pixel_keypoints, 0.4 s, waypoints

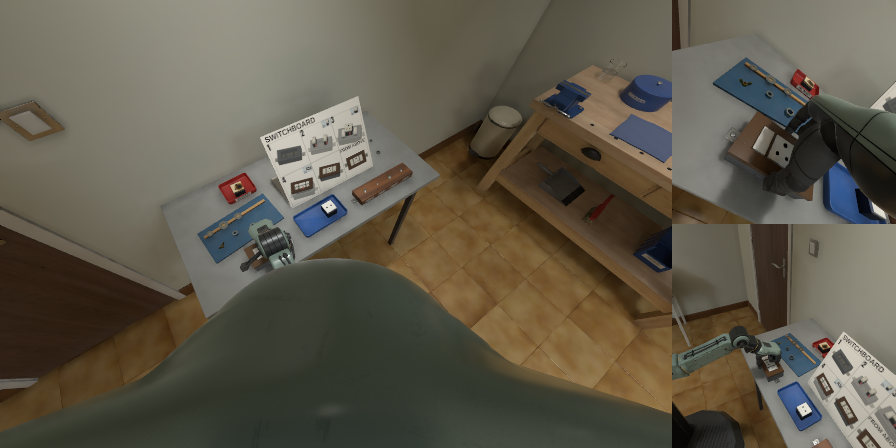R -249 82 905, 0 48 88, -56 -73 40, 55, tips 20 3 148, 19 101 149, 8 54 76, -14 51 67. Base. Camera 876, 0 -49 -87

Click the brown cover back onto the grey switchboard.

R422512513435543514428525508t504552491i507452488m500500500r500500500 B500500500
